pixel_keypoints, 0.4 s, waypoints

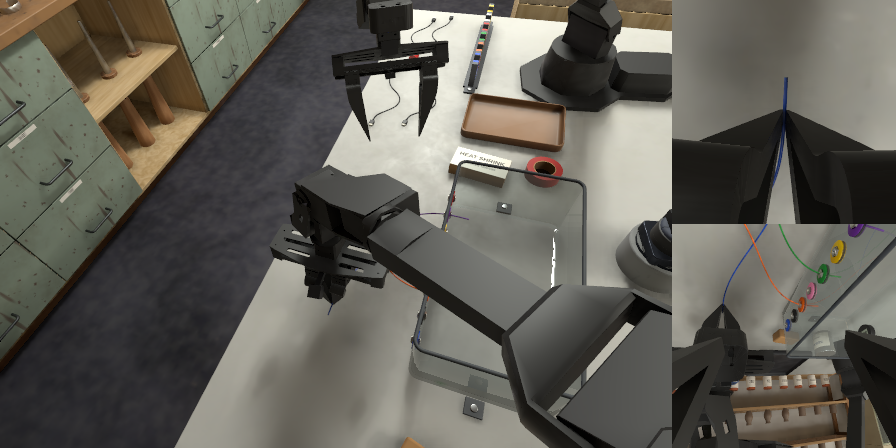R 80 -129 556, 10 98 17, 99 -8 -10, 66. L -3 101 574, 6 67 74, -93 -24 28, 2. Camera 561, -8 -61 -79

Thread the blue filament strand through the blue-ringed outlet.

R550221500 L471532471486606478498607482
